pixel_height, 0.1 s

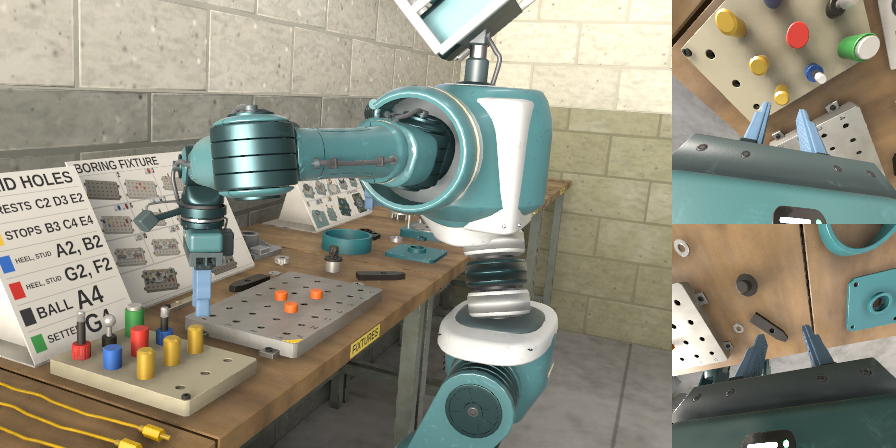R 107 265 1585, 0 100 0, 44 0 90, 50. L -184 334 985, 0 100 1, -29 -1 96, 37. Base. Camera 431, 1 20 98, 100 -6 0

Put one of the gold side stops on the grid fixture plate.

R373202166 L196312084499496501500 B500500500
